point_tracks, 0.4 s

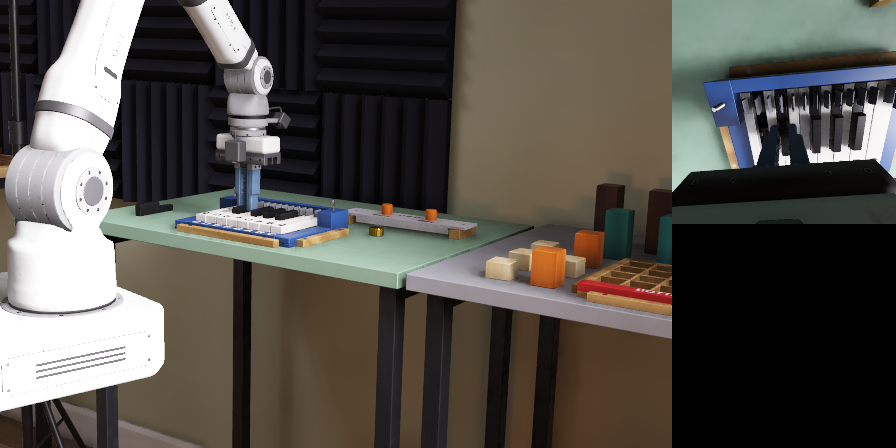R -158 -38 1783, -3 98 18, 83 12 -55, 11. Base. Camera 1119, 3 -98 -18
0: (247.1, 134.6, 1.762)
1: (239.6, 201.0, 1.792)
2: (253.1, 202.9, 1.775)
base: (0.000, 0.000, 0.000)

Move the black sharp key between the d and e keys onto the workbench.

0: (247.2, 122.5, 1.758)
1: (240.5, 189.3, 1.787)
2: (252.7, 190.9, 1.772)
